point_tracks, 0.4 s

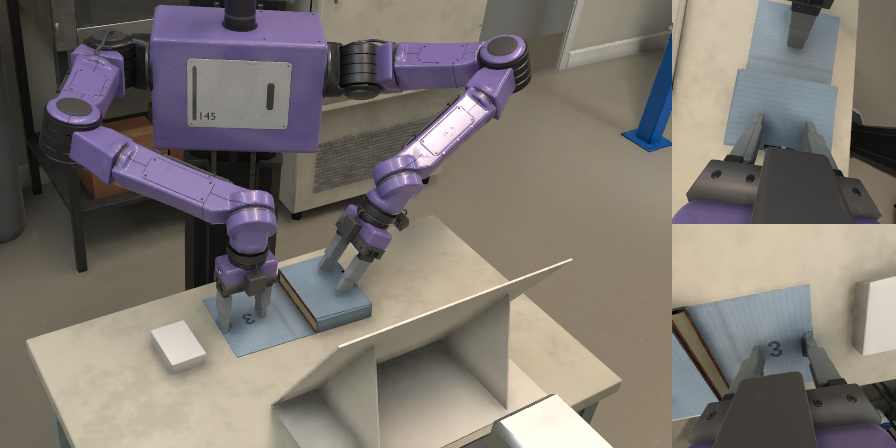R -163 156 1456, -13 81 57, -86 20 -47, 60. L -1 91 1519, -52 81 28, -48 -55 68, 56. Camera 1010, 10 -81 -58
0: (246.0, 258.4, 1.387)
1: (262.2, 307.0, 1.475)
2: (220.0, 318.5, 1.437)
10: (369.8, 220.1, 1.485)
11: (324.9, 261.2, 1.545)
12: (344.9, 286.0, 1.493)

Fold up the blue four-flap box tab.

0: (221.2, 255.6, 1.356)
1: (234.3, 298.6, 1.455)
2: (204.5, 323.4, 1.397)
10: (369.3, 222.6, 1.488)
11: (324.6, 263.7, 1.548)
12: (344.5, 288.5, 1.496)
